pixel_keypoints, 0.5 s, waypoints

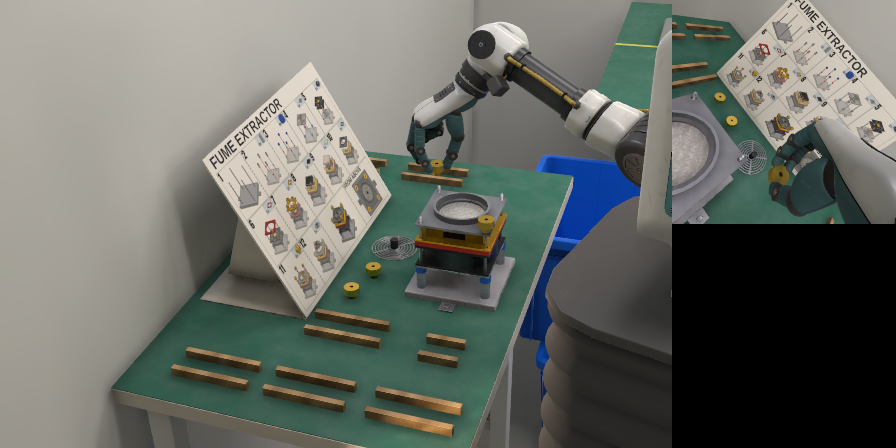R 170 -104 1615, 5 86 50, -100 4 3, 15, tips 14 30 124, 24 60 126, 6 61 125, -10 43 56, -22 42 51. Base. Camera 893, -6 -86 -50

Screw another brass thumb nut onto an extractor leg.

R602313468607415469595416467t503518494i497487495m500494497r500500500l500500500 B500500500
